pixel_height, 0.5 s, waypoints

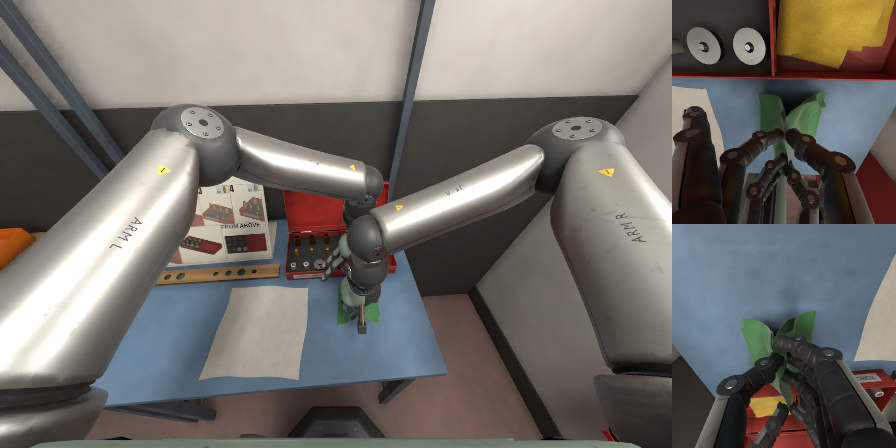R 57 581 277, 0 99 17, -100 0 -3, 0, tips 0 -9 146, 23 -1 145, 0 8 149, -23 0 146. L 53 565 362, 0 99 -16, 100 1 1, 0, tips 0 10 144, 23 -91 139, 0 -8 146, -23 -88 140. Base. Head 0 45. Camera 669, 0 71 70, 100 0 0

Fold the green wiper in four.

R357296122t500512494i500500500m500489496r500496498 L354266134500499500499t500497499i500497498m500504499r500499499 B500500500
